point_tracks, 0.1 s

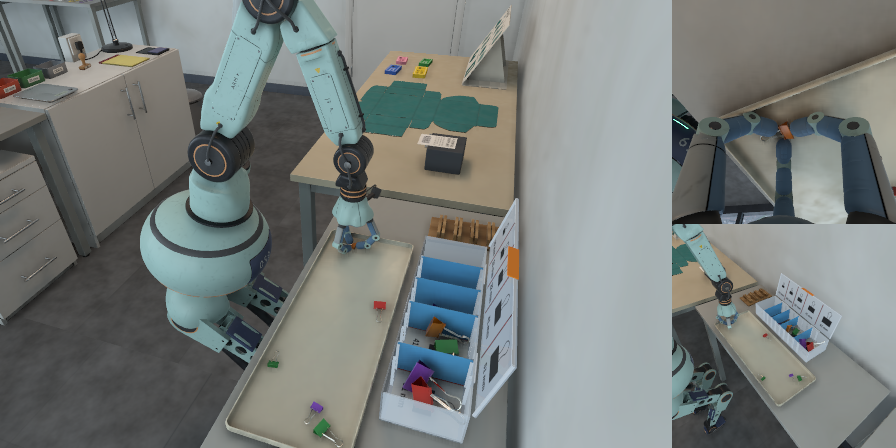R 40 57 1136, 1 81 59, 34 55 -76, 17, tips 0 -17 132, 14 8 132, -14 8 132. Base. Camera 714, 0 -81 -59
0: (352.1, 205.5, 1.065)
1: (348.7, 241.9, 1.150)
2: (354.3, 250.7, 1.122)
3: (0.000, -0.017, 0.132)
4: (0.014, 0.008, 0.132)
5: (-0.014, 0.008, 0.132)
base: (0.000, 0.000, 0.000)

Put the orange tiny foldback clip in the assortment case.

0: (352.1, 205.8, 1.066)
1: (349.3, 243.0, 1.148)
2: (353.7, 250.1, 1.125)
3: (0.000, -0.013, 0.132)
4: (0.010, 0.006, 0.132)
5: (-0.010, 0.006, 0.132)
